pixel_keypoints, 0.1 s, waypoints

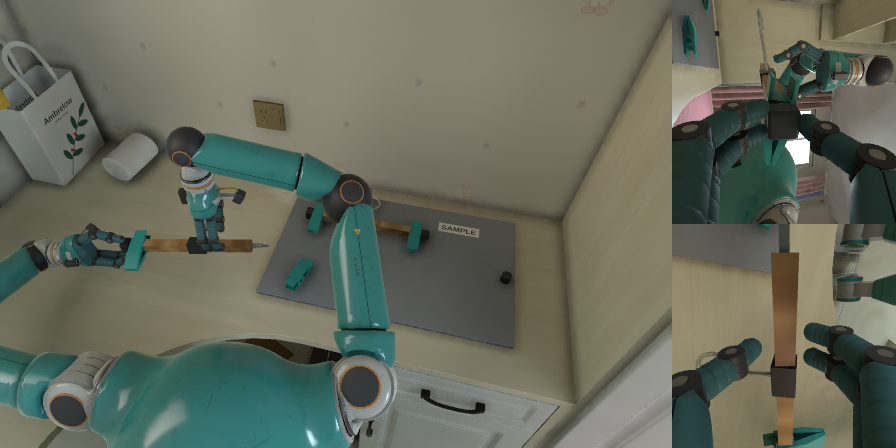R -252 25 1003, 5 69 73, -2 73 -69, 34, tips 0 -27 145, 12 24 147, -12 24 146. L -475 47 1050, 97 -12 -22, -25 -66 -71, 20, tips 0 19 145, 12 -19 146, -12 -19 146. Base. Camera 987, -1 -67 -74

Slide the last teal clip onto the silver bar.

R393434497404479504406514493t500492500i500510500m500510500 L242539499284524504291535494t500473486i500518494m500517494 B500499500
